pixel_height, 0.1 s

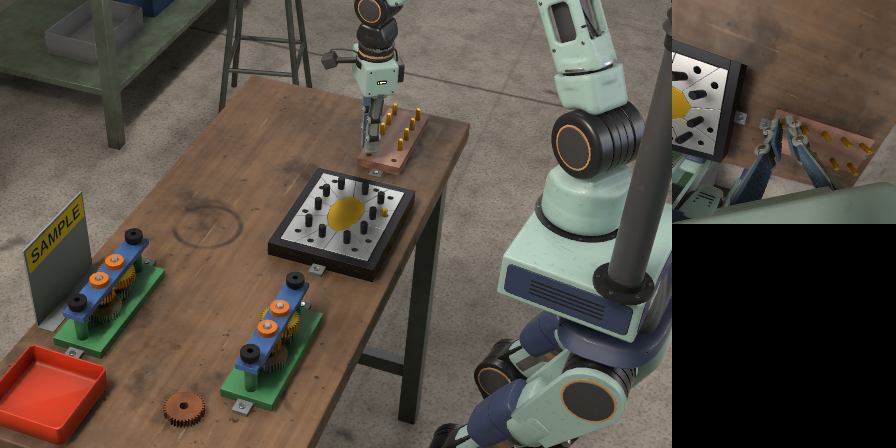R 100 1076 1629, 0 100 0, -23 0 97, 9. Base. Camera 1126, 2 62 79, 100 -3 0

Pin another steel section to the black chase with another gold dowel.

R369136057500500500491 B500500500
